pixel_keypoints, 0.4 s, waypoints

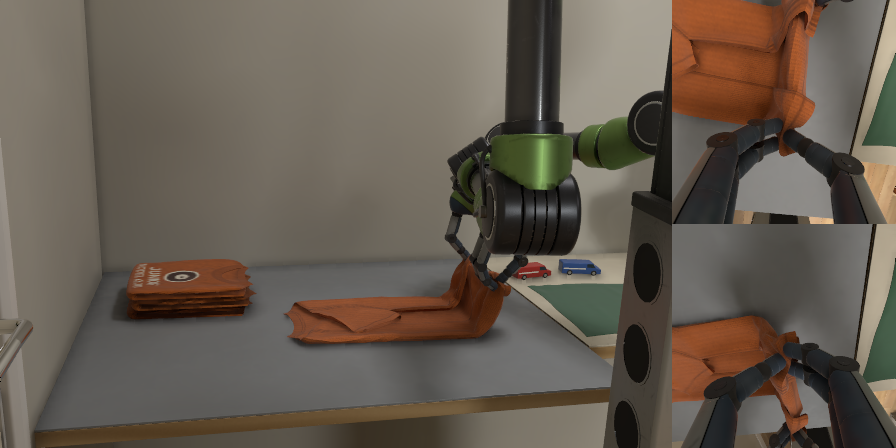R 274 66 1407, 0 99 12, 99 -1 12, 0, tips 0 -6 142, 12 7 145, -12 9 145. L 293 102 1264, -5 91 41, 97 -5 22, 0, tips 0 7 142, 12 -9 145, -12 -9 145. Base. Camera 1307, 2 -97 -24

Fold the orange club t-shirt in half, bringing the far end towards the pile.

R630452497624540497633540497t500515492i500487494m500485493 L664486496659574497649575497t500484492i500514493m500515493 B500500500
